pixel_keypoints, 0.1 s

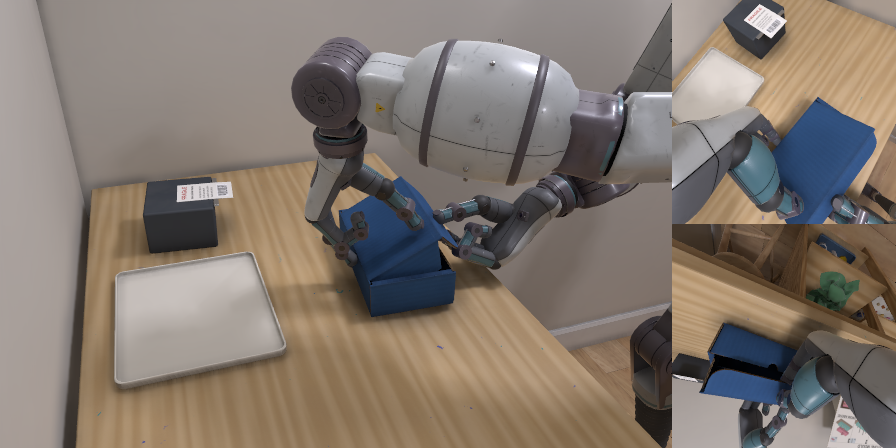R 155 3 854, -94 -14 -32, -19 97 15, 0, tips 19 46 152, 25 63 154, 9 56 79. L 62 20 824, 66 63 41, 74 -46 -49, 62, tips 22 -3 153, 21 -118 154, 8 -54 93. Base. Camera 1321, 1 -86 -50

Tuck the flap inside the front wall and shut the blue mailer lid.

R679508497612482497609502497t505521492i504481492m500500500 L488439504564504507529535498t499500500i504518502m500500500 B500500500
